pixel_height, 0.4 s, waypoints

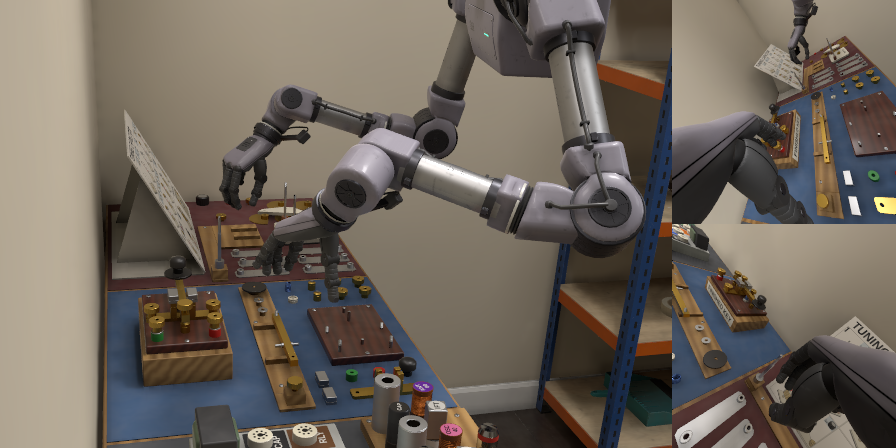R -166 567 1671, -4 100 -3, -75 -5 -65, 26, tips 15 26 124, 22 67 125, 5 67 125, -11 40 66, -27 38 59. L -18 510 1151, -4 100 4, 67 5 -74, 96, tips 15 12 123, 26 -105 124, 5 -106 125, -16 -106 122, -40 -102 103. Base. Camera 721, 2 34 94, 100 -5 0

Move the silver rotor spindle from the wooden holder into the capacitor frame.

R213204162500481501499t500500500i500500500m500500500r500500500l500500500 L306278210500500500500 B500500500
